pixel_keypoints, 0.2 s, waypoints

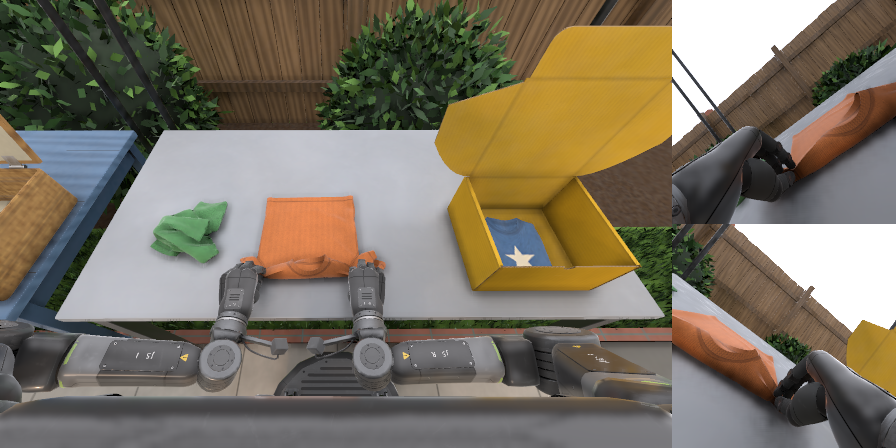R 47 123 650, -1 -9 100, 0 -100 -9, 0, tips 13 40 123, 21 51 125, 4 53 126, -12 51 122, -29 54 110. L -189 125 649, 0 -9 100, 0 100 9, 0, tips 17 -41 124, 25 -54 126, 4 -51 125, -13 -52 122, -28 -54 110. Base. Head 0 54. Camera 631, 0 -57 -82

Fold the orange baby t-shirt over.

R523597499518588501518558497t502481501i500518499m500518500r500517500l501516499 L405599498422591500422560497t498519500i497484499m500479501r501485499l500482500 B500500500 E500499
